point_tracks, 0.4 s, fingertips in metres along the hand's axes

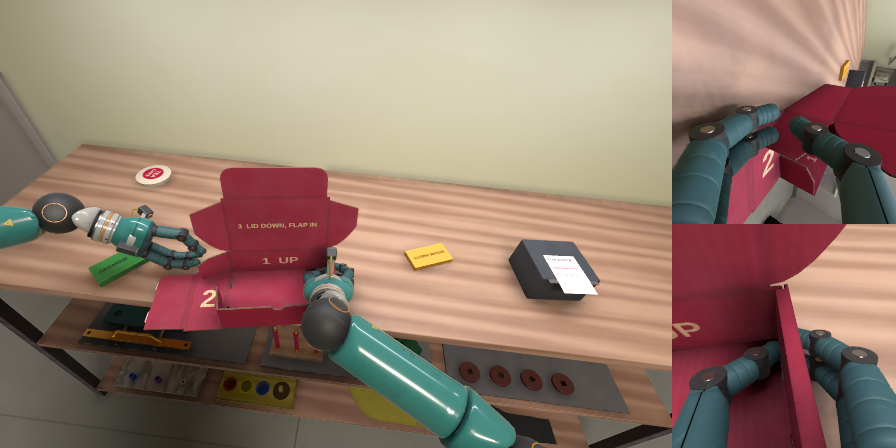R -14 103 687, 0 -17 99, 100 3 1, 3, tips 0 -9 144, 12 11 146, -12 11 146. L -294 62 672, 82 35 46, 56 -63 -54, 8, tips 0 13 145, 12 -12 147, -12 -12 147. Base. Camera 578, 6 -71 -70
0: (327.4, 292.3, 0.568)
1: (323.2, 270.9, 0.687)
2: (333.9, 271.2, 0.687)
3 thumb: (0.000, -0.009, 0.144)
4 index: (0.012, 0.011, 0.146)
5 middle: (-0.012, 0.011, 0.146)
10: (130.8, 233.8, 0.618)
11: (196.7, 248.9, 0.665)
12: (192.3, 256.7, 0.680)
13 thumb: (0.000, 0.013, 0.145)
14 index: (0.012, -0.012, 0.147)
15 middle: (-0.012, -0.012, 0.147)
base: (0.000, 0.000, 0.000)

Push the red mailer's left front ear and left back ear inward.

0: (328.6, 295.0, 0.572)
1: (324.6, 272.0, 0.690)
2: (334.1, 272.2, 0.690)
3 thumb: (0.000, 0.016, 0.129)
4 index: (0.012, -0.014, 0.133)
5 middle: (-0.012, -0.013, 0.134)
10: (145.5, 245.6, 0.603)
11: (212.0, 259.5, 0.652)
12: (207.1, 267.2, 0.667)
13 thumb: (0.000, 0.014, 0.145)
